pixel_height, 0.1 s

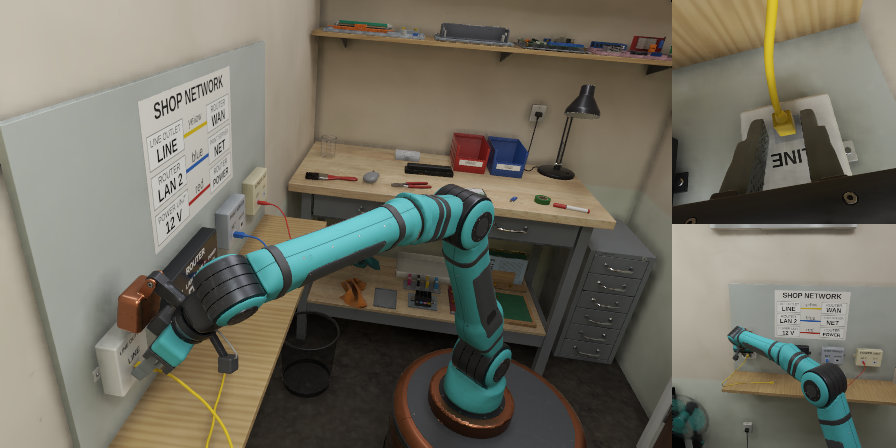R -271 568 591, -64 76 10, -15 0 -99, 28. Camera 713, 3 44 90, 100 -7 0

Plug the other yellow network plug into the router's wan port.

R164351161501508500500
